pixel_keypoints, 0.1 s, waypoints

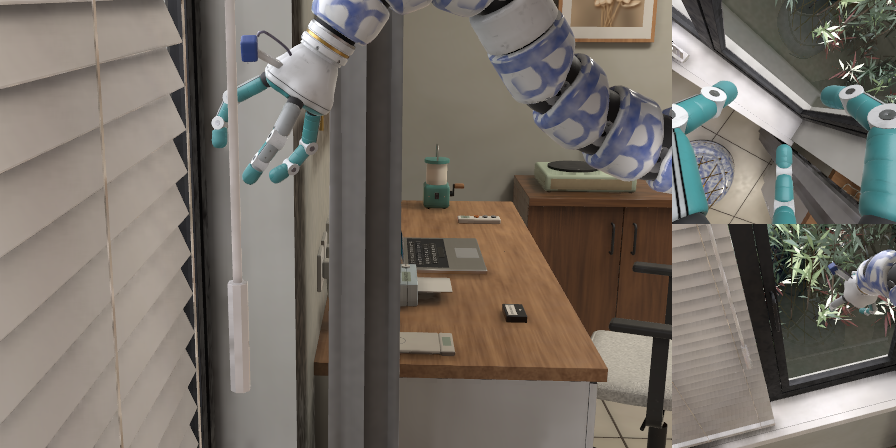R -100 -76 1095, -56 80 21, -12 -33 94, 80, tips 0 -54 146, 39 23 147, -39 23 147. Camera 1503, 0 -97 -25

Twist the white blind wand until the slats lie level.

R473296482417438481409408471t500509500i496497500m504497500
